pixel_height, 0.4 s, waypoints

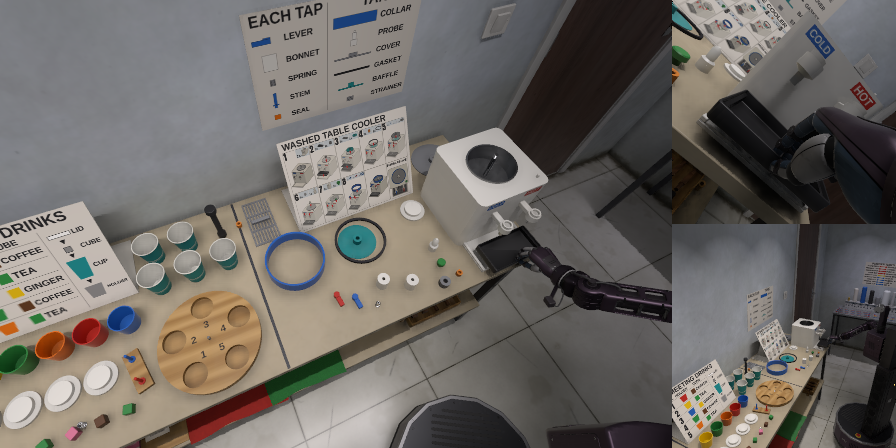R 572 932 465, -14 89 43, -40 -44 80, 0, tips 13 34 104, 19 46 105, 5 46 105, -9 35 47, -18 35 43. Base. Camera 988, 2 85 53, 100 -2 0

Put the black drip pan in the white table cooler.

R518257054501500500500t501511496i499493497m499494497r500500500l500500500
